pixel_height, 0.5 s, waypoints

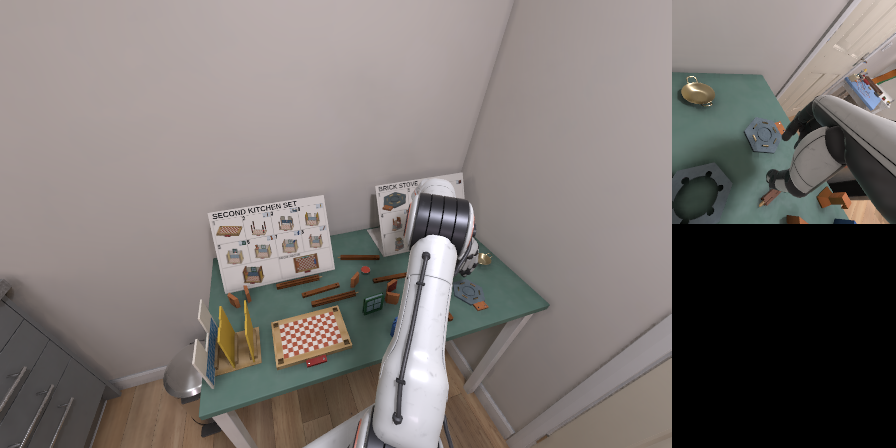R 410 689 654, 1 100 0, 78 -1 -62, 40, tips 21 24 176, 22 109 178, 9 62 106, -14 57 94, -31 56 85. Base. Camera 797, 0 61 80, 100 0 0

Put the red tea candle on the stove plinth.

R397256107498476501500t500500500i500500500m500500500r500500500l501500500
